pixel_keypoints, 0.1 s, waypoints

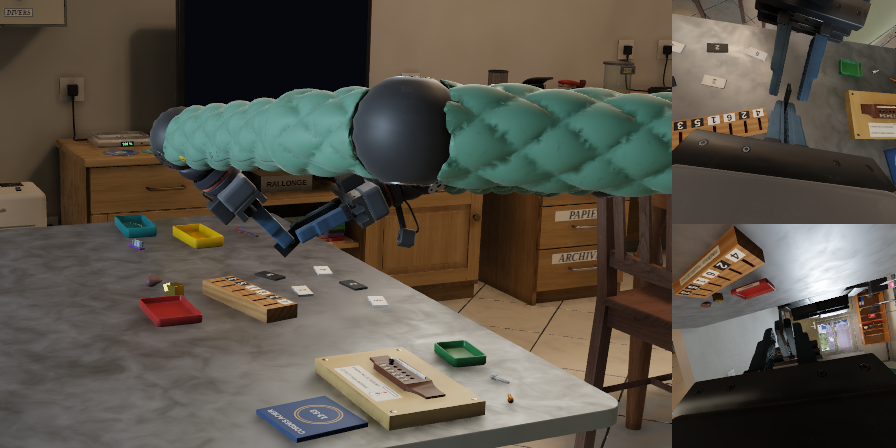R -49 10 1639, -87 47 -15, 28 21 -94, 26. L -78 19 1633, 66 67 35, 28 22 -94, 3. Camera 514, 3 -98 -22

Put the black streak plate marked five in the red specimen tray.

R544444502 L390436500447521501444516498
